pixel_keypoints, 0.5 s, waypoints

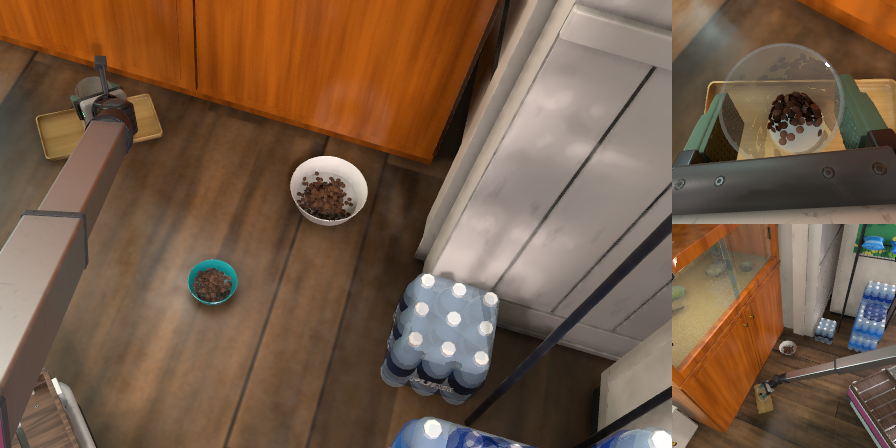R -540 -283 1685, -50 -37 78, 85 -38 36, 79. Camera 1478, 14 -51 -85

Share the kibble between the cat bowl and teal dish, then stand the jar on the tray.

R275333502241322503280303501
